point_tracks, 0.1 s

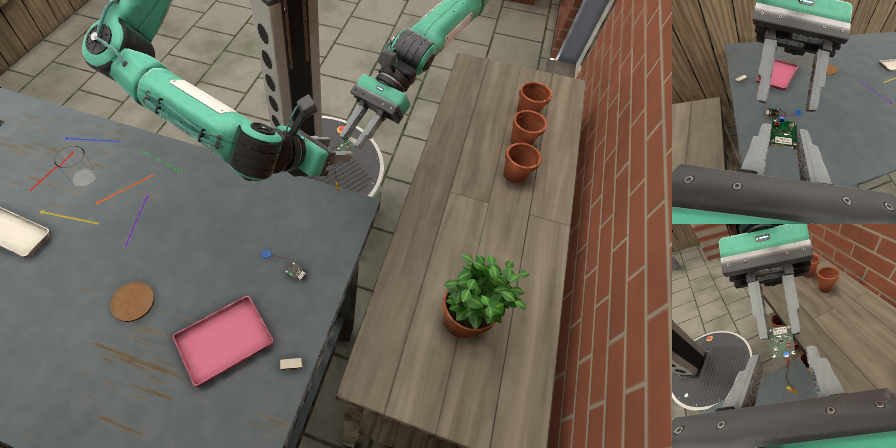R -2 -146 892, 61 -14 78, 72 53 -46, 50. L 35 -174 922, -57 82 3, -73 -52 45, 29. Camera 902, 0 -55 -84
0: (292.3, 149.8, 0.798)
1: (321.3, 140.7, 0.908)
2: (346.8, 156.8, 0.876)
10: (386.3, 87.8, 0.918)
11: (343.4, 131.8, 0.933)
12: (361.3, 142.4, 0.911)

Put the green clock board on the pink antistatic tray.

0: (297.2, 148.8, 0.810)
1: (325.4, 140.0, 0.920)
2: (350.6, 155.9, 0.888)
10: (386.4, 87.8, 0.918)
11: (345.3, 132.9, 0.931)
12: (359.6, 141.3, 0.913)
